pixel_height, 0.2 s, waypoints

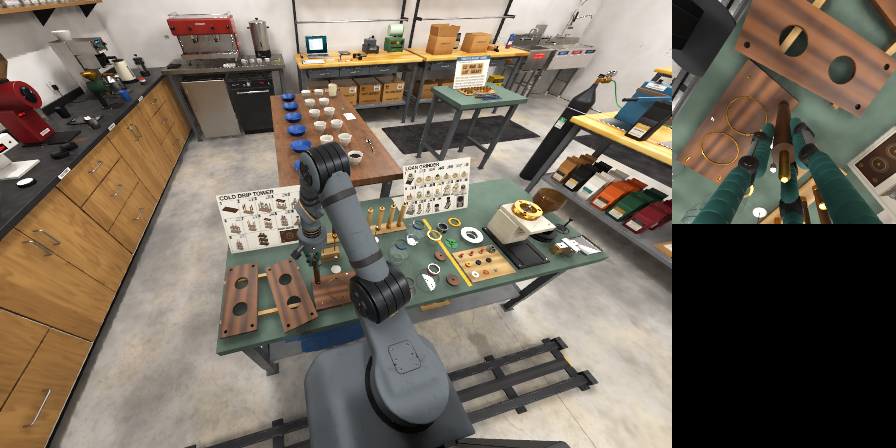R -82 771 503, 0 100 0, -99 0 -12, 26. Base. Camera 947, 0 73 68, 100 0 0

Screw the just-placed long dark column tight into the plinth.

R315262176500509500489
